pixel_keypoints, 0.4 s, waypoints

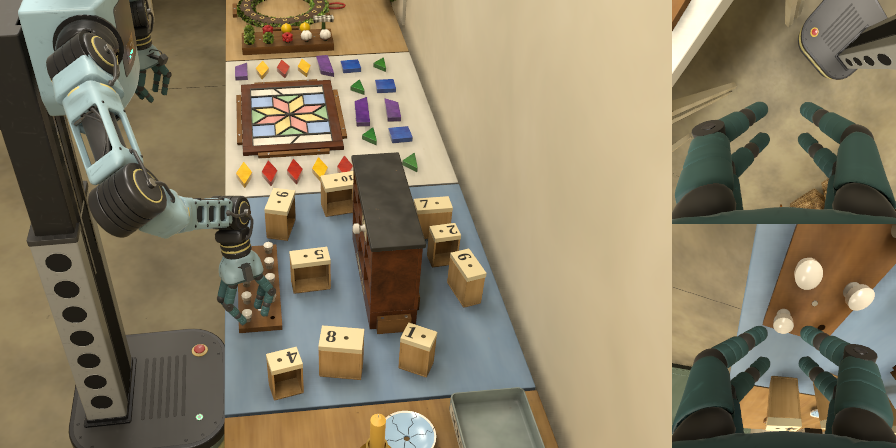R -176 176 1600, 14 90 42, 88 -30 37, 31, tips 19 -24 131, 19 24 131, -19 24 131, -19 -23 131. L -495 -355 2116, 8 81 59, -62 50 -60, 30, tips 19 23 131, 19 -23 131, -19 -23 131, -19 23 131. Base. Camera 1215, 0 -77 -64

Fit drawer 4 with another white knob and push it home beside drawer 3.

R402556504406638506422629503t500509500i500492500m500490500r500509500 L307241500309309499325296501t500500500i500500500m500500500r500500500
